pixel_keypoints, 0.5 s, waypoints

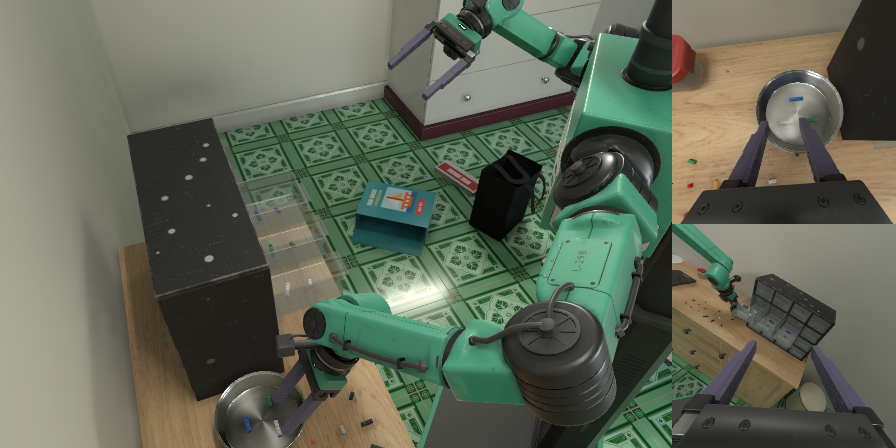R 138 -268 970, -74 66 -10, -66 -69 29, 80. L -81 296 836, -51 73 46, -34 -66 67, 44. Camera 871, -1 -71 -71

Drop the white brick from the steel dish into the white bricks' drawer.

R621219500593306500555256500 L483713504442754506453808506
